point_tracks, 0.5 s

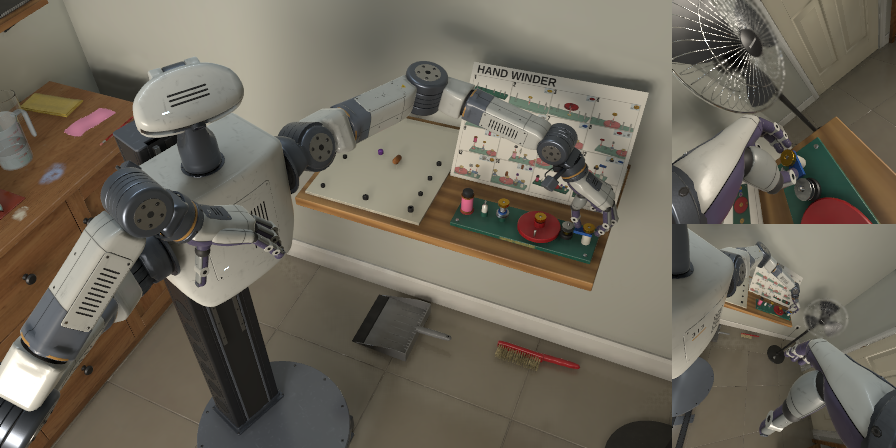R -153 56 1006, 8 71 70, 83 -44 35, 96, tips 15 -12 123, 21 106 124, 4 106 125, -13 107 122, -28 104 102. L 582 4 1526, 10 71 70, -86 -30 42, 32, tips 15 -24 125, 24 -71 125, 6 -70 125, -10 -41 64, -22 -40 59. Base. Camera 1186, -9 -71 -70
0: (218.1, 202.3, 0.922)
1: (200.3, 278.0, 0.986)
2: (267.4, 242.6, 1.026)
3: (0.015, -0.012, 0.123)
4: (0.021, 0.106, 0.124)
5: (0.004, 0.106, 0.125)
6: (-0.013, 0.107, 0.122)
7: (-0.028, 0.104, 0.102)
10: (597.4, 186.0, 1.441)
11: (576.5, 221.6, 1.536)
12: (599.4, 228.3, 1.515)
13: (0.015, -0.024, 0.125)
14: (0.024, -0.071, 0.125)
15: (0.006, -0.070, 0.125)
16: (-0.010, -0.041, 0.064)
17: (-0.022, -0.040, 0.059)
base: (0.000, 0.000, 0.000)

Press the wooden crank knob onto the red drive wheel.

0: (218.1, 202.2, 0.922)
1: (200.3, 278.0, 0.986)
2: (267.4, 242.5, 1.026)
10: (599.3, 178.1, 1.426)
11: (578.1, 214.5, 1.521)
12: (601.3, 221.2, 1.499)
14: (0.024, -0.070, 0.125)
16: (-0.010, -0.040, 0.066)
17: (-0.022, -0.039, 0.060)
